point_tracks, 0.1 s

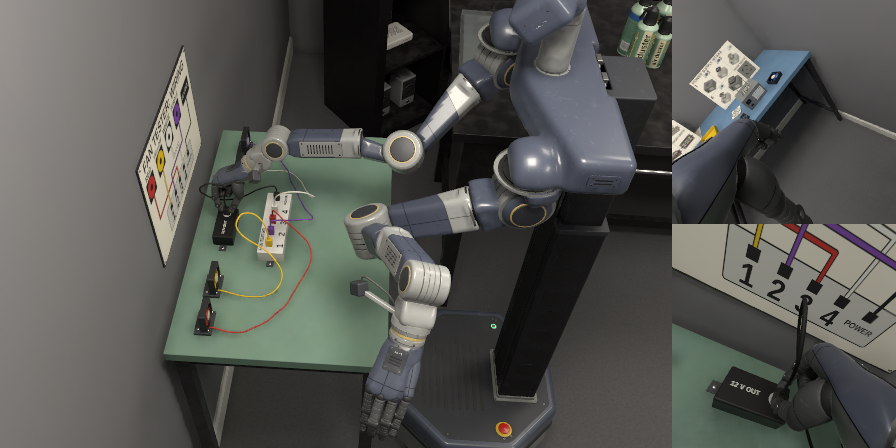R -278 -42 1776, -12 79 61, -98 -19 5, 2, tips 16 35 124, 16 59 125, 6 45 63, -10 43 56, -22 42 51. L 78 302 1206, 0 66 75, 43 -68 60, 96, tips 15 12 123, 21 -106 124, 4 -106 125, -13 -107 122, -28 -104 102. Base. Camera 1358, 0 -66 -75
0: (226.9, 167.2, 1.703)
1: (229.7, 207.4, 1.775)
2: (221.4, 205.8, 1.776)
3: (0.016, 0.035, 0.124)
4: (0.016, 0.059, 0.125)
5: (0.006, 0.045, 0.063)
6: (-0.010, 0.043, 0.056)
7: (-0.022, 0.042, 0.051)
10: (383.8, 362.8, 1.116)
11: (392.8, 371.1, 1.240)
12: (366.5, 426.9, 1.171)
13: (0.015, 0.012, 0.123)
14: (0.021, -0.106, 0.124)
15: (0.004, -0.106, 0.125)
16: (-0.013, -0.107, 0.122)
17: (-0.028, -0.104, 0.102)
base: (0.000, 0.000, 0.000)

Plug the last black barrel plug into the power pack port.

0: (226.3, 168.9, 1.706)
1: (229.6, 208.8, 1.779)
2: (222.0, 207.4, 1.780)
3: (0.019, 0.062, 0.113)
4: (0.021, 0.034, 0.114)
6: (-0.011, 0.042, 0.057)
10: (381.7, 362.9, 1.116)
11: (391.0, 371.2, 1.241)
12: (364.6, 426.9, 1.172)
